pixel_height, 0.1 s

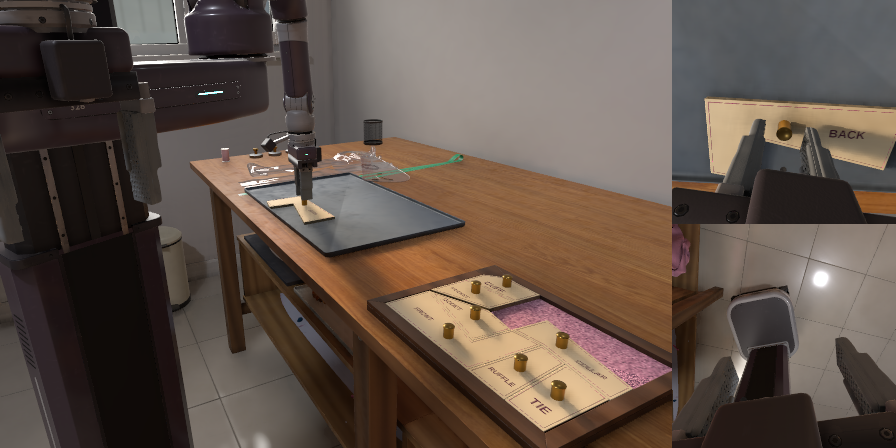R -195 104 348, 0 100 0, -62 0 -78, 94. L -90 337 1172, 0 100 0, 34 0 -94, 35. Base. Camera 380, -1 34 94, 100 3 0

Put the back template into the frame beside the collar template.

R082202277 L303197030500500500500 B500500500
